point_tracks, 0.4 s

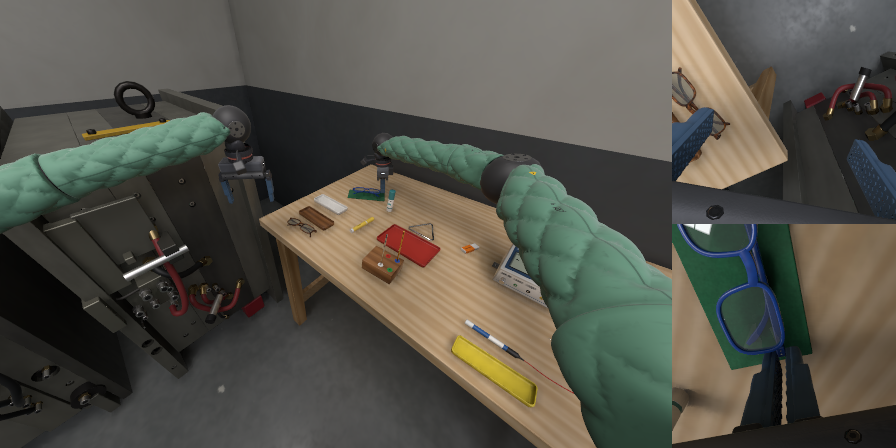R 216 -159 1037, 12 80 60, 18 -61 78, 6. L -258 -80 683, 0 79 62, -100 6 -7, 110. Camera 1346, 0 -79 -62
0: (382.0, 164.0, 0.966)
1: (381.7, 190.0, 1.027)
2: (381.8, 187.3, 1.047)
10: (240.2, 158.8, 0.610)
11: (228.4, 197.7, 0.679)
12: (272.0, 195.8, 0.688)

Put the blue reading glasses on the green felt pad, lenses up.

0: (382.1, 163.6, 0.965)
1: (381.8, 190.5, 1.020)
2: (381.9, 186.1, 1.053)
10: (240.2, 158.8, 0.609)
11: (228.4, 197.7, 0.678)
12: (272.0, 195.8, 0.688)
